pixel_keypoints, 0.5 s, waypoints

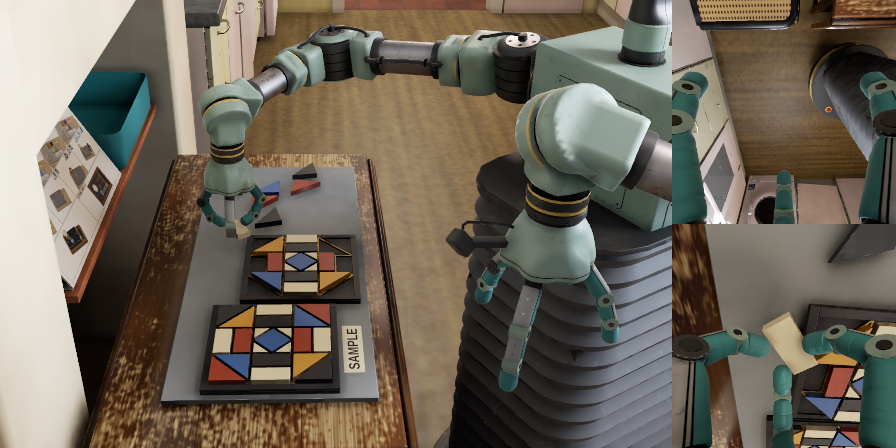R -193 9 1506, -1 85 52, 91 22 -34, 30, tips 0 -23 132, 23 13 133, -18 8 132. L 212 116 866, -1 85 52, -51 -45 73, 142, tips 0 82 147, 71 -41 147, -71 -41 147. Base. Camera 1600, 1 -85 -52

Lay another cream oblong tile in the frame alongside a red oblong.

R412455465411535469420548463t500501499i494496497m503500498 L711519500646602500751726500 B500500500
